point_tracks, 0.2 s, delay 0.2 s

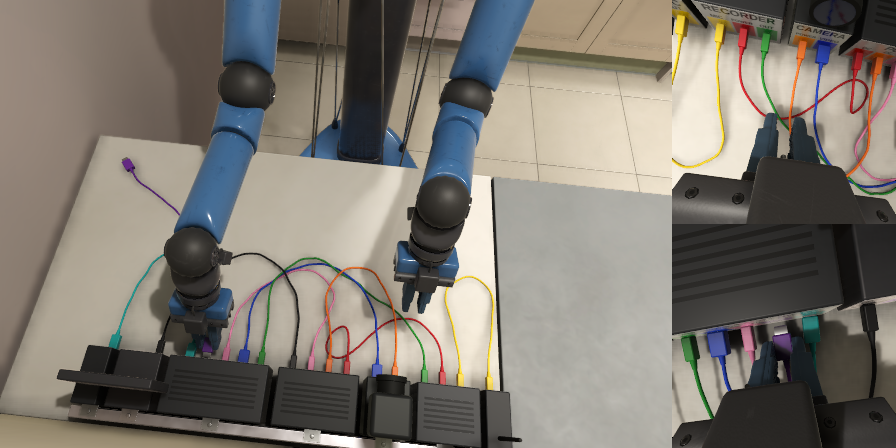R -233 211 825, -7 76 65, -99 -11 1, 18. L 136 138 789, -8 76 65, -99 -11 1, 16. Base. Camera 888, 3 -41 -91
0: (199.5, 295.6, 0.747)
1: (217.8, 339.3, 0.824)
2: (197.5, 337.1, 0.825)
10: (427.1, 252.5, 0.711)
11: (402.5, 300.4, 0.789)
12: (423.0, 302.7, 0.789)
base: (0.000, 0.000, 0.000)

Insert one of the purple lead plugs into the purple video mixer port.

0: (200.3, 297.0, 0.748)
1: (213.9, 340.0, 0.826)
2: (203.1, 338.8, 0.826)
10: (427.2, 252.6, 0.711)
11: (402.5, 300.4, 0.789)
12: (423.0, 302.7, 0.789)
